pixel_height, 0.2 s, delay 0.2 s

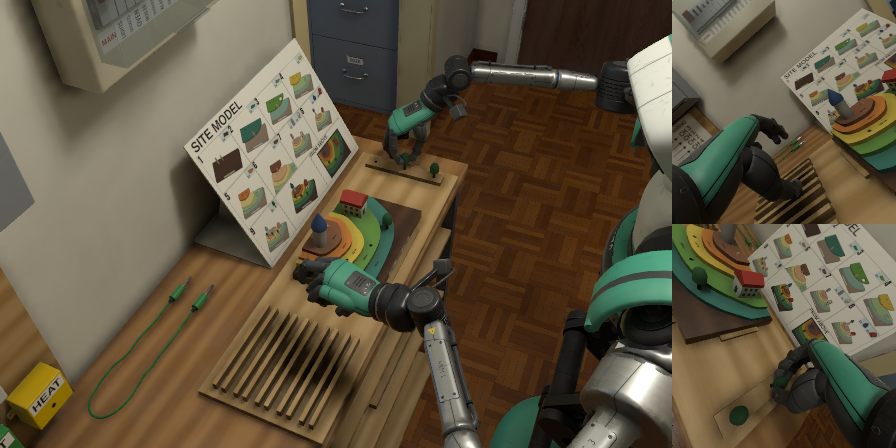R 116 915 1137, 0 100 0, -100 0 -9, 14, tips 15 30 124, 23 59 125, 6 60 125, -10 41 62, -21 40 56. L -54 845 696, -49 81 32, 66 59 -46, 66, tips 15 -7 124, 24 -87 126, 6 -87 125, -10 -41 66, -22 -39 60. Base. Camera 973, -3 70 71, 100 4 0

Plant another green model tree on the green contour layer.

R402147102500492500486t500505499i499498499m500497499r500500500l500500500 L323292128500500500499t500499500i500500500m500500500r500500499l500500500 B500500500
